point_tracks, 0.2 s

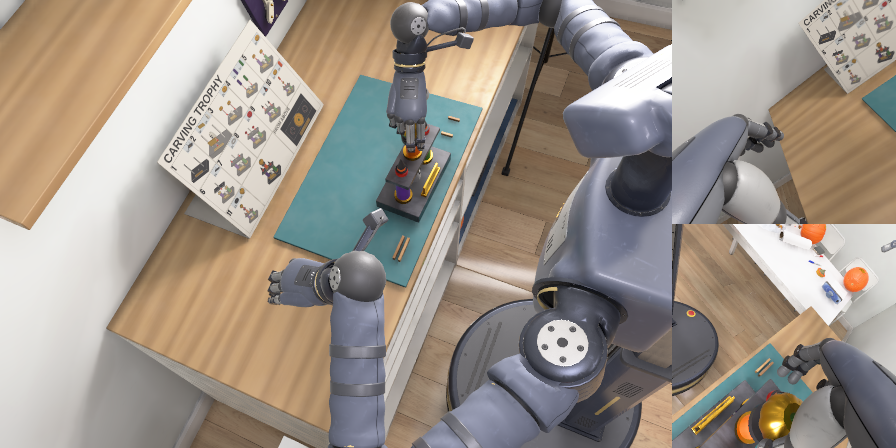R 168 -193 1281, 15 43 89, -12 90 -41, 67, tips 13 3 124, 24 85 125, 6 85 125, -10 40 66, -21 39 60. L -33 114 1025, 14 45 88, 90 31 -30, 96, tips 15 12 123, 21 -106 124, 4 -106 125, -13 -107 122, -28 -104 102. Base. Camera 2114, -13 -45 -88
0: (414.7, 93.2, 1.174)
1: (417.9, 111.6, 1.299)
2: (415.1, 146.9, 1.263)
3: (0.013, 0.003, 0.124)
4: (0.024, 0.085, 0.125)
5: (0.006, 0.085, 0.125)
6: (-0.010, 0.040, 0.066)
7: (-0.021, 0.039, 0.060)
10: (301.7, 263.7, 0.919)
11: (347.0, 304.5, 1.008)
12: (284.1, 280.2, 1.042)
13: (0.015, 0.012, 0.123)
14: (0.021, -0.106, 0.124)
15: (0.004, -0.106, 0.125)
16: (-0.013, -0.107, 0.122)
17: (-0.028, -0.104, 0.102)
base: (0.000, 0.000, 0.000)

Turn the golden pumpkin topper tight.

0: (422.2, 83.7, 1.181)
1: (424.7, 104.5, 1.304)
2: (422.2, 136.7, 1.271)
3: (0.017, 0.010, 0.125)
4: (0.023, 0.084, 0.126)
5: (0.006, 0.084, 0.125)
10: (301.8, 264.4, 0.919)
11: (347.0, 305.1, 1.007)
12: (284.1, 280.8, 1.042)
